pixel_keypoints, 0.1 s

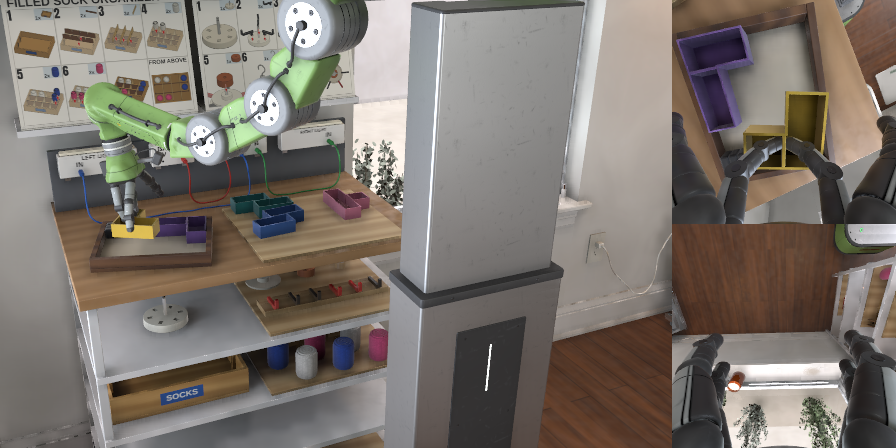R 536 -296 2057, -1 92 40, -91 15 -37, 126, tips 18 -74 147, 18 74 147, -18 74 147, -18 -74 147. L -430 -16 1680, 19 91 36, -9 38 -92, 126, tips 18 98 131, 18 -104 128, -18 -7 146, -18 8 146. Base. Camera 1591, 1 -92 -40

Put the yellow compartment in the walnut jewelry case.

R703267500720330500675338500 L275416492284513493298474494t500500500i500500500m500517491r500482491 B500500500
